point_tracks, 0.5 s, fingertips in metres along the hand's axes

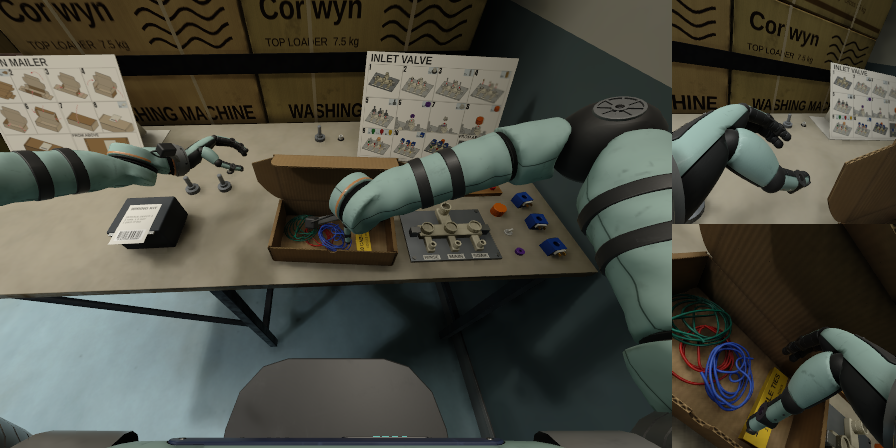R 28 -3 563, 0 60 80, 4 -80 60, 80, tips 12 -7 104, 18 85 105, 3 86 105. L -226 -154 579, 86 25 45, 1 86 -50, 41, tips 12 -13 105, 18 -66 106, 3 -67 105. Base. Head 0 49. Camera 1414, 0 -60 -80
0: (349.5, 183.9, 0.467)
1: (346.8, 240.0, 0.533)
2: (347.5, 205.4, 0.593)
3 thumb: (0.012, -0.007, 0.104)
4 index: (0.018, 0.085, 0.105)
5 middle: (0.003, 0.086, 0.105)
10: (182.0, 137.1, 0.525)
11: (237.3, 167.5, 0.564)
12: (242.0, 148.7, 0.594)
13 thumb: (0.012, -0.013, 0.105)
14 index: (0.018, -0.066, 0.106)
15 middle: (0.003, -0.067, 0.105)
base: (0.000, 0.000, 0.000)
head: (0.000, 0.852)

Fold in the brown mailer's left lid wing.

0: (347.9, 207.2, 0.533)
1: (345.6, 254.2, 0.600)
2: (346.2, 221.9, 0.659)
3 thumb: (0.012, -0.007, 0.105)
10: (183.2, 137.8, 0.527)
11: (238.1, 168.1, 0.565)
12: (242.8, 149.7, 0.597)
13 thumb: (0.012, -0.012, 0.105)
